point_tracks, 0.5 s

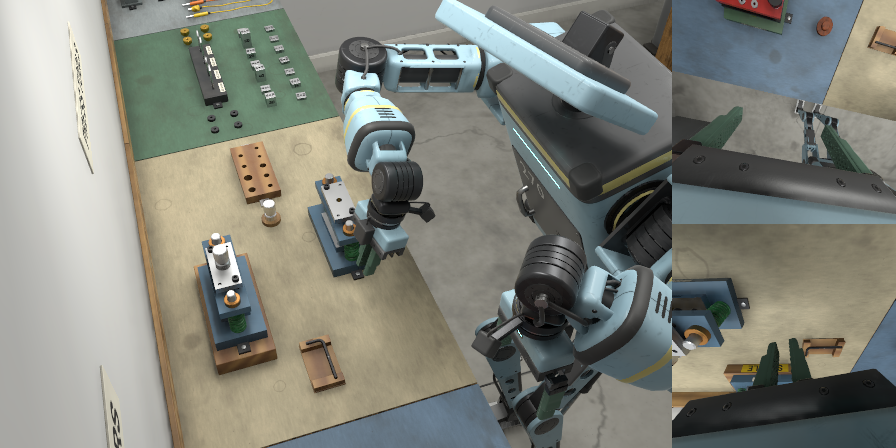R 58 78 1379, -23 73 65, 48 66 -58, 16. L 256 203 981, 4 69 72, -30 -68 67, 110. Base. Camera 2060, -4 -69 -72
0: (382.3, 217.7, 1.301)
1: (360.8, 257.1, 1.389)
2: (370.1, 270.2, 1.369)
10: (537.5, 319.5, 0.895)
11: (501.8, 334.7, 1.025)
12: (546.9, 413.1, 0.938)
base: (0.000, 0.000, 0.000)

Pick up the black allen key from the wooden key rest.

0: (372.8, 257.8, 1.283)
1: (338.4, 298.9, 1.351)
2: (355.9, 306.0, 1.355)
10: (537.6, 319.6, 0.895)
11: (501.9, 334.8, 1.025)
12: (546.9, 413.2, 0.938)
